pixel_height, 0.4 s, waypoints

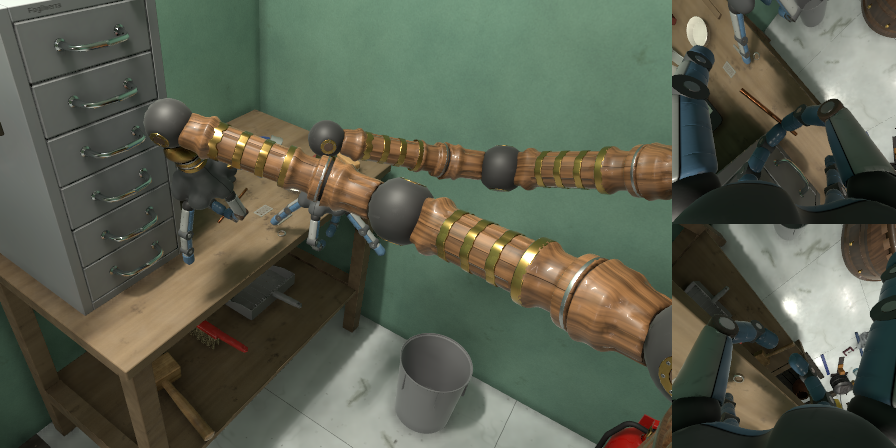R 40 830 1026, 6 100 -3, -41 0 -91, 29, tips 0 -24 163, 146 0 158, 0 24 163, -146 0 158. L -181 673 902, 24 91 35, 83 0 -56, 0, tips 0 9 162, 122 0 174, 0 -9 163, -122 0 174. Camera 860, 5 60 80, 100 -8 0

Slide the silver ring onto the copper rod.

R281226026505500510501t500500500i500500500m500500501r500500500 L225213186500500500500t500497498i500500500m500504497r500500500
